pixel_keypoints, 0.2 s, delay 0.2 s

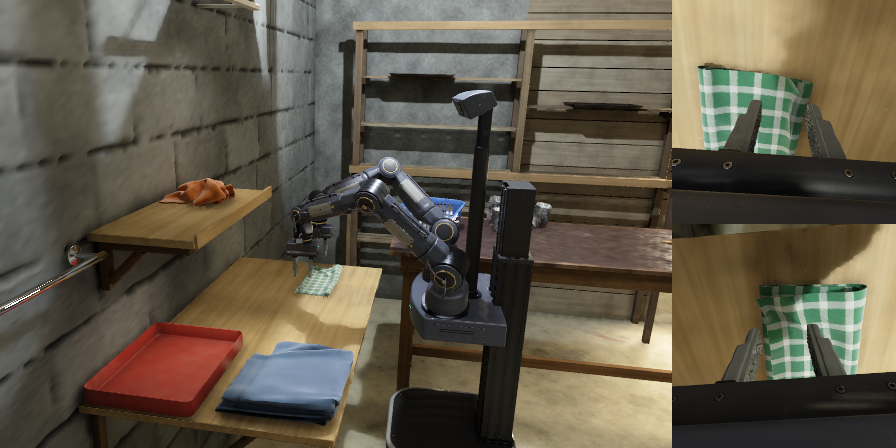R -72 119 2135, -2 96 27, 99 6 -15, 43. L -120 180 1921, -2 96 27, -99 -6 16, 42. Base. Camera 770, 2 -96 -27

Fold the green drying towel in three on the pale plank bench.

R480509490476552489484552491 L464533503458578502471580503
